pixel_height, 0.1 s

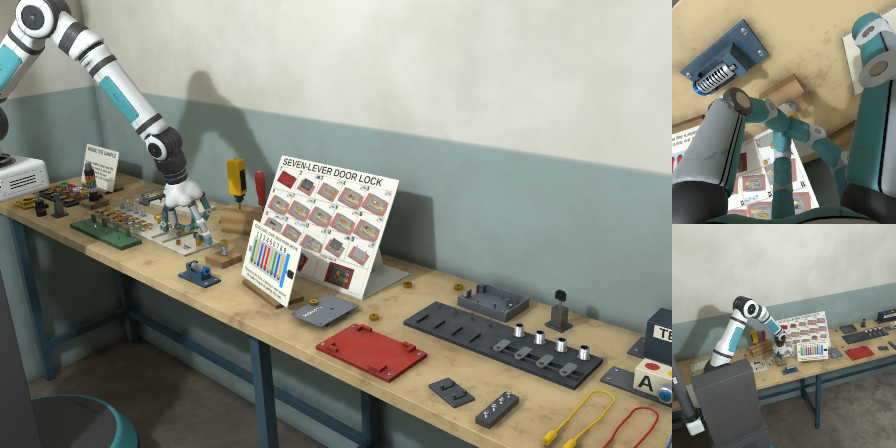R -407 633 1709, 15 97 17, 61 -23 76, 0, tips 0 -6 131, 89 -29 145, 5 6 133, -6 5 132, -89 -29 145. Base. Camera 750, -2 35 94, 100 5 0

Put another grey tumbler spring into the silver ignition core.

R193238108499491497500t500512489i500500500m491489489r509491489l500500500
